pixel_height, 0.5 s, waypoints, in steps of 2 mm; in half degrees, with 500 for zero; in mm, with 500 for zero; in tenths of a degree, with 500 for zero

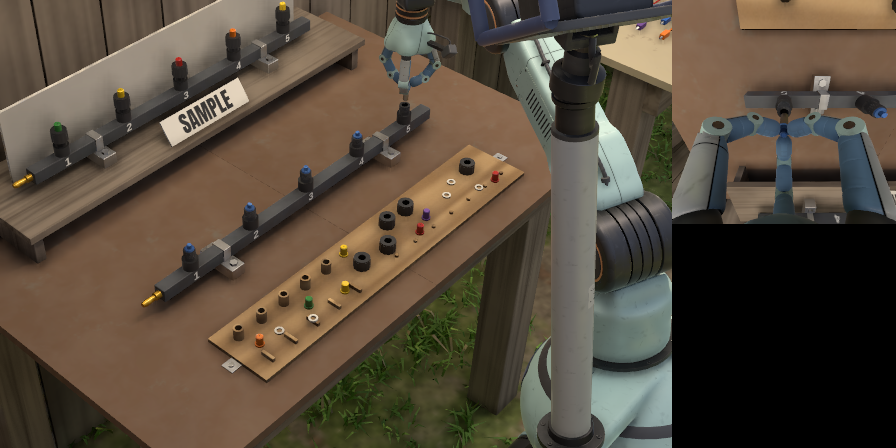R 153 1182 1772, 0 100 0, -95 0 -32, 10, tips 0 -13 132, 11 7 132, -11 7 132. Base. Camera 2109, 1 65 76, 100 -2 0

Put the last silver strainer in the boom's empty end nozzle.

R405093455500500500490t500503498i498496498m503498498 B500500500
